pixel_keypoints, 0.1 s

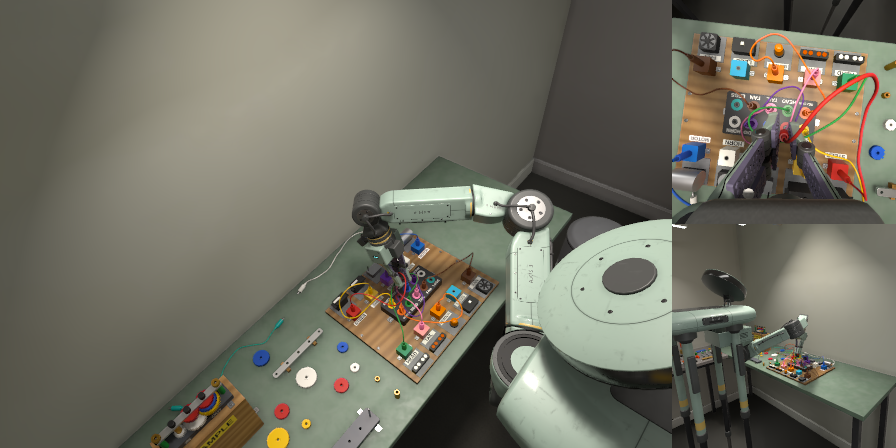R 173 146 1201, 41 75 52, -59 65 -47, 11. Base. Camera 1129, -14 -67 -73

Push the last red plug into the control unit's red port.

R548544518565586515561595519 B500500500
